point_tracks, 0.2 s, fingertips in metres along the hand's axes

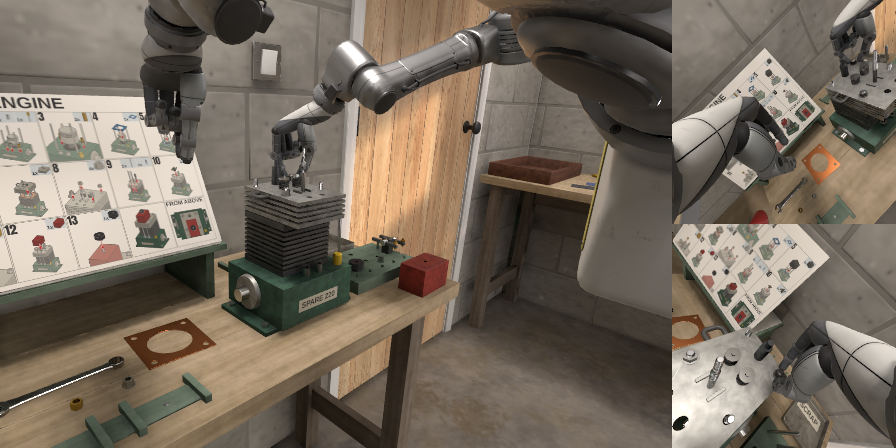R -88 -102 881, -5 96 29, -94 -14 30, 6, tips 16 36 133, 17 67 135, 7 48 71, -11 45 62. L -205 -100 591, -6 95 30, 52 28 -80, 11, tips 15 -31 134, 17 -70 135, 7 -47 80, -11 -43 71. Base. Camera 422, 6 -95 -29
0: (292.5, 110.7, 0.847)
1: (297.1, 173.0, 0.878)
2: (285.4, 171.7, 0.885)
3 thumb: (0.016, 0.036, 0.133)
4 index: (0.017, 0.067, 0.135)
5 middle: (0.007, 0.048, 0.071)
6 ring: (-0.011, 0.045, 0.062)
10: (178.3, 53.1, 0.556)
11: (185.4, 150.0, 0.579)
12: (179.9, 146.7, 0.604)
13 thumb: (0.015, -0.031, 0.134)
14 index: (0.017, -0.070, 0.135)
15 middle: (0.007, -0.047, 0.080)
16 ring: (-0.011, -0.043, 0.071)
base: (0.000, 0.000, 0.000)

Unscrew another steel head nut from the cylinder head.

0: (292.2, 111.1, 0.847)
1: (294.5, 173.7, 0.873)
2: (286.6, 171.6, 0.890)
4 index: (0.016, 0.066, 0.135)
6 ring: (-0.011, 0.045, 0.063)
10: (178.0, 53.2, 0.555)
11: (185.2, 150.2, 0.579)
12: (179.7, 146.9, 0.603)
14 index: (0.017, -0.069, 0.135)
